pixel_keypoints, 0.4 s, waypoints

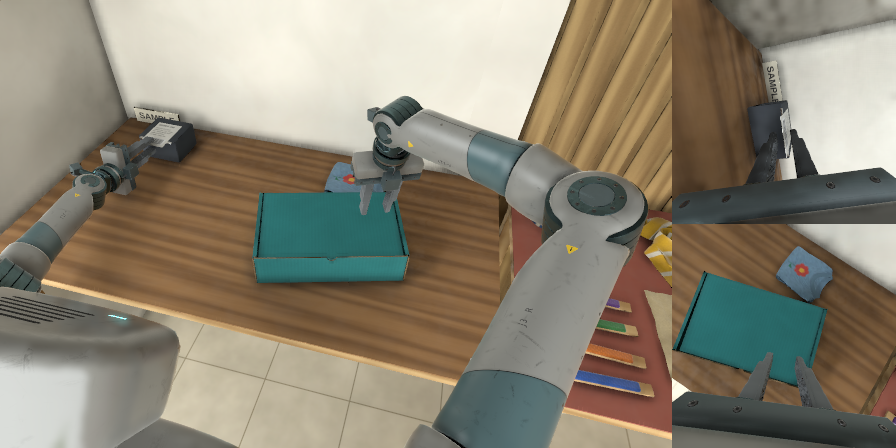R 85 -38 971, -8 51 86, 98 -12 16, 41. L -538 -225 1286, 23 -57 78, 7 -80 -60, 24. Base. Camera 840, 3 -71 -70

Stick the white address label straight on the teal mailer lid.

R548422500 L291408506315372508317388504 B500500500
